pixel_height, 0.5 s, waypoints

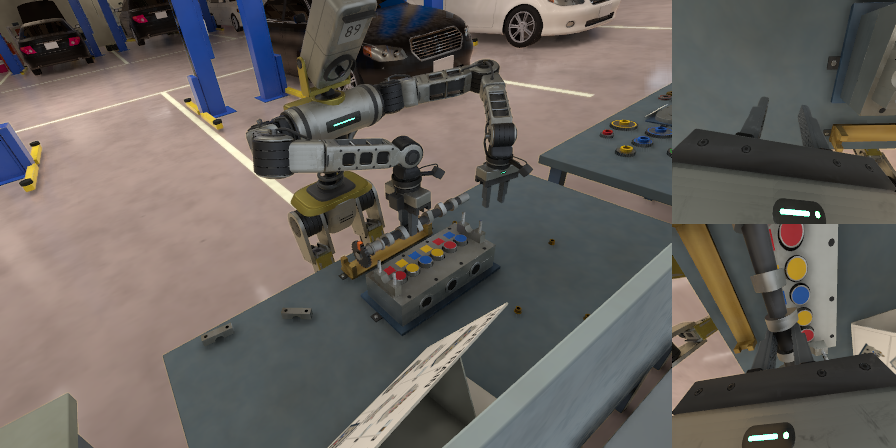R 109 565 749, 1 100 -2, 55 -2 -83, 21. L 391 636 934, 0 100 0, -95 0 -32, 43. Base. Camera 758, -8 57 82, 99 14 0

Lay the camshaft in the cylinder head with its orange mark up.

R419242169501500501479 L492199122500500500500 B500500499
